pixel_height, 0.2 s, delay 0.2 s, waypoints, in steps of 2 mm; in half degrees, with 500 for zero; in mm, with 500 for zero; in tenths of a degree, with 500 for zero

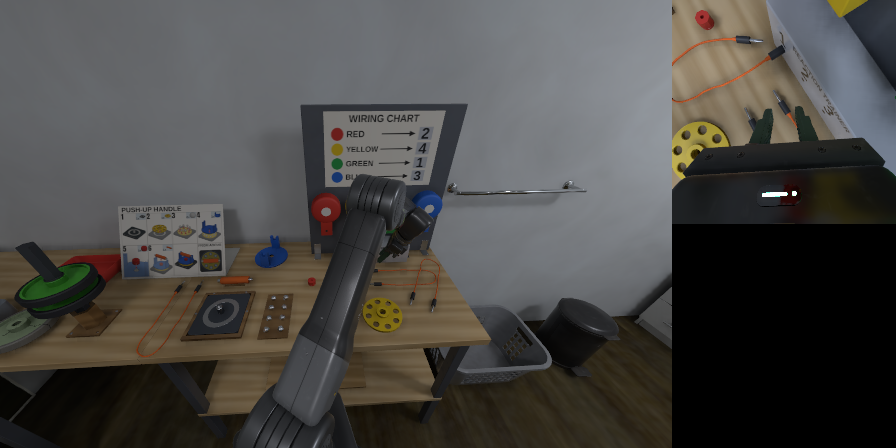R 182 591 704, -46 87 20, 41 0 91, 31. Base. Camera 1484, 0 53 85, 100 0 0

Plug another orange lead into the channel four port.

R378259437500491500500 B500500500
